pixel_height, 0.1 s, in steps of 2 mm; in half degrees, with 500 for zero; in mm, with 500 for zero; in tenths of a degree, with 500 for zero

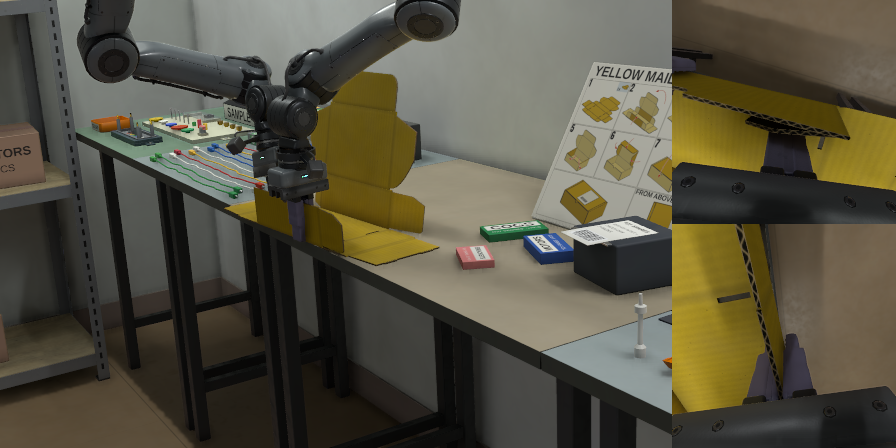R -93 491 1711, 1 100 1, -83 1 -56, 7. L -139 484 1830, 4 96 -27, -54 25 81, 0. Base. Camera 1327, -2 27 96, 100 7 0

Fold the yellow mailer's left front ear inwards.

R302233417500500501498 L280212421500499498501
